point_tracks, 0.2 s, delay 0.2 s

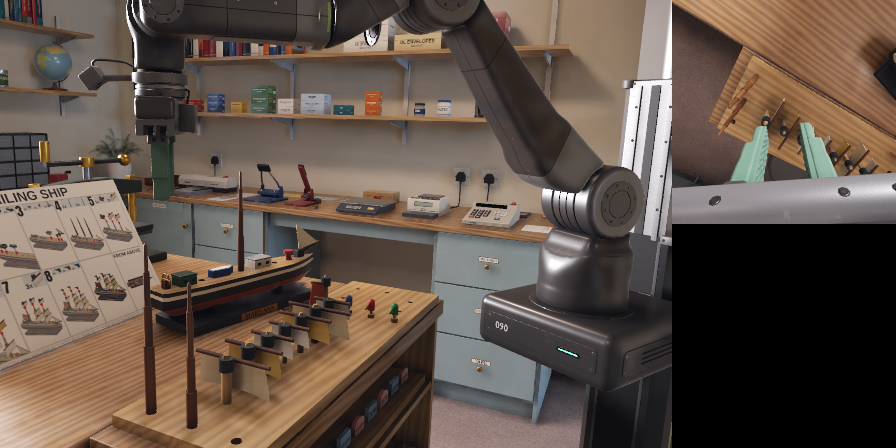R -233 -47 757, -2 98 19, -15 -19 97, 30. Base. Camera 403, 3 -98 -18
0: (159.9, 97.3, 0.734)
1: (160.0, 190.4, 0.732)
2: (165.7, 185.7, 0.781)
base: (0.000, 0.000, 0.000)

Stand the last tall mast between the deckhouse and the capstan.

0: (140.0, 127.8, 0.677)
1: (143.7, 228.8, 0.676)
2: (144.4, 221.5, 0.722)
